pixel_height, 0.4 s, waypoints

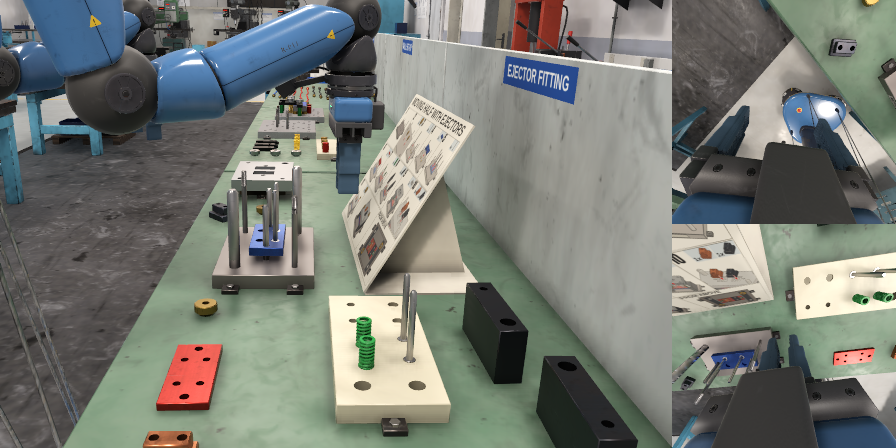R 21 213 851, 0 100 1, 10 1 -100, 17. L -391 216 1272, 0 100 0, 60 0 -80, 94. Base. Camera 398, 1 31 95, 100 -2 0

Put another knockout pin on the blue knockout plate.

R403241148499494499500 L143129182 B500500500
